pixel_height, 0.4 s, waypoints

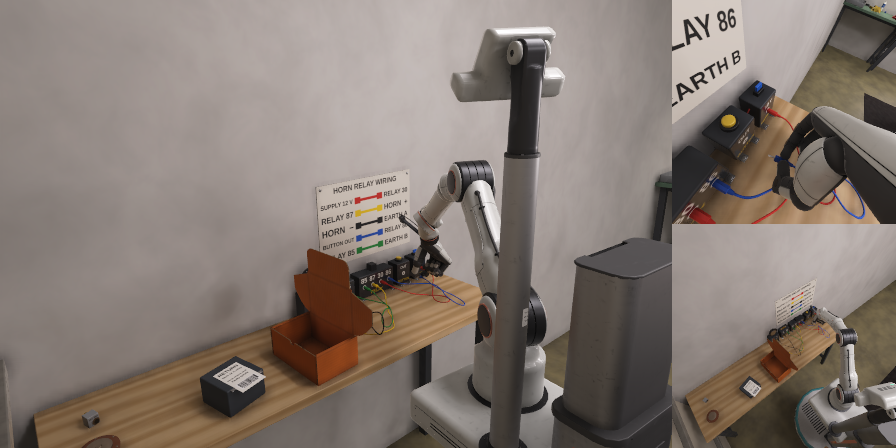R 279 711 1622, -37 93 5, 73 25 64, 0, tips 25 53 154, 27 77 156, 9 65 89, -15 62 79, -32 60 72. Base. Camera 761, -1 28 96, 100 5 0

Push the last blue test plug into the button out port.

R416279039500506498500t504529482i506472480m500500500r500501499l501500500 B500500500
